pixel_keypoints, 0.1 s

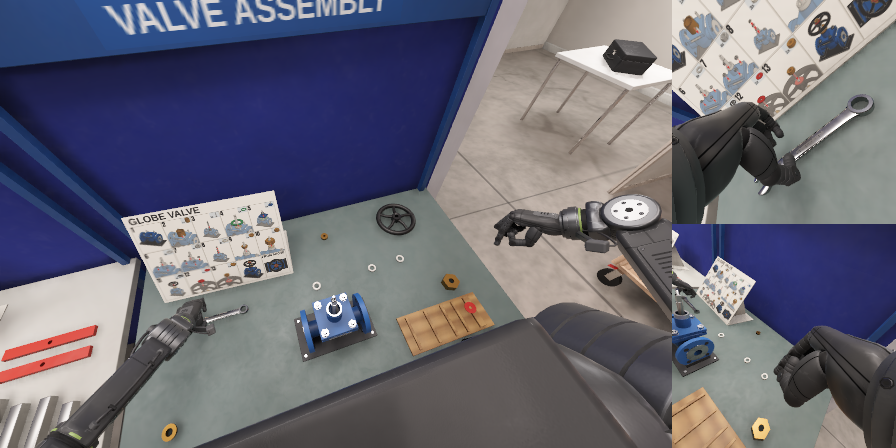R 376 42 573, -38 65 66, -61 -71 36, 0, tips 18 37 67, 15 40 104, 5 37 63, -9 33 55, -19 32 50. L -394 281 749, 0 59 81, 31 77 -56, 15, tips 14 -20 91, 14 -58 91, 5 -37 63, -9 -33 56, -18 -33 50. Base. Head -18 53. Camera 803, 0 -60 -80

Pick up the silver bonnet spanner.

R709471500t500500500i500499501m500500500r500500500l500500500 L356621525374648522373631522i500500500m500501500r500500500l500500500 B500500500
